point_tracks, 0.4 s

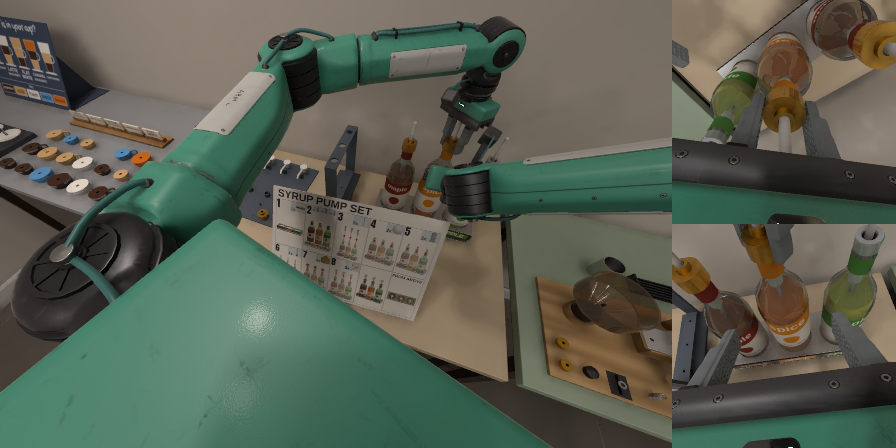R 266 -110 571, 26 -28 92, 95 27 -19, 90. L 291 -201 604, 1 58 81, -44 -72 53, 37. Base. Head 35 54. Camera 693, 0 -58 -82
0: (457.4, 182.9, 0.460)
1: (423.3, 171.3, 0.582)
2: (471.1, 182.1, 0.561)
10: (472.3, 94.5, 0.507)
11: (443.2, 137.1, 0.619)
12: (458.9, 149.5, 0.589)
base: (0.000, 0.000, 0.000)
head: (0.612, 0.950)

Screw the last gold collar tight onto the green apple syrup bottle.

0: (457.8, 182.5, 0.459)
1: (423.6, 171.0, 0.580)
2: (471.5, 181.8, 0.560)
10: (472.6, 94.8, 0.507)
11: (444.7, 138.4, 0.616)
12: (457.7, 148.6, 0.592)
